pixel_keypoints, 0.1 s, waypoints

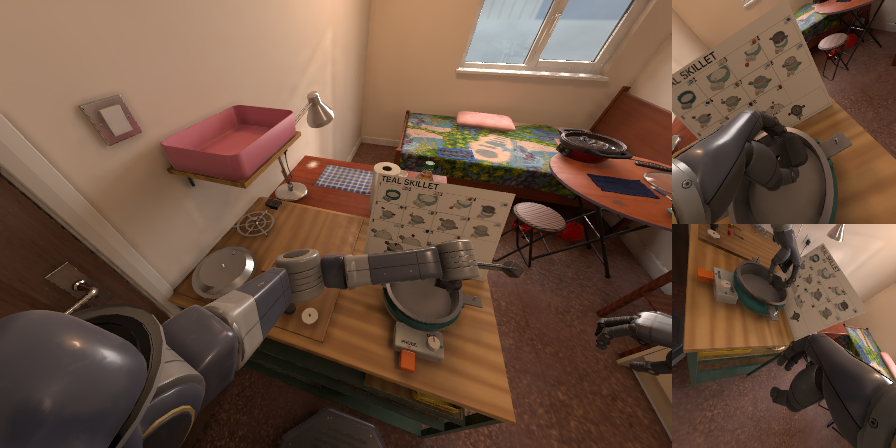R 567 257 445, 1 72 69, -54 -58 61, 34, tips 15 22 124, 24 71 125, 6 71 125, -10 40 66, -21 39 60. L 311 149 614, 20 75 63, -32 66 -68, 42, tips 15 -16 124, 24 -73 125, 7 -73 125, -10 -42 56, -22 -41 51. Base. Camera 676, 0 -72 -69

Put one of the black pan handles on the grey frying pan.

R846656499t500499500i500500500m500500500r500500500l500500500 L636545487628600496626577482t503468492i498517496m499515495r501501500l501501500 B500501500
